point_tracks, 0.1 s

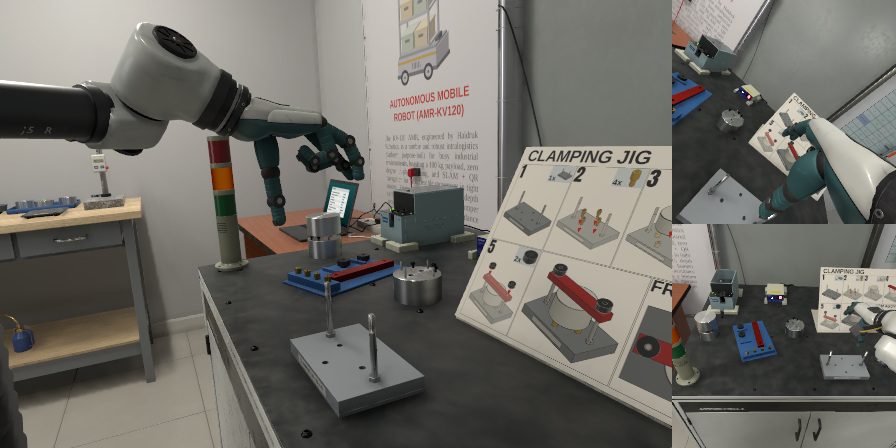R -24 -39 568, 41 86 31, 77 -50 40, 96, tips 15 -12 123, 23 106 124, 6 106 125, -10 40 66, -21 39 60. Base. Camera 282, -6 -98 -19
0: (273.0, 101.1, 0.532)
1: (278.2, 214.7, 0.545)
2: (351.0, 170.4, 0.592)
3: (0.015, -0.012, 0.123)
4: (0.023, 0.106, 0.124)
5: (0.006, 0.106, 0.125)
6: (-0.010, 0.040, 0.066)
7: (-0.021, 0.039, 0.060)
base: (0.000, 0.000, 0.000)

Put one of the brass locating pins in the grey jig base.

0: (282.7, 113.1, 0.523)
1: (291.3, 227.9, 0.539)
2: (363.4, 179.3, 0.582)
7: (-0.021, 0.040, 0.061)
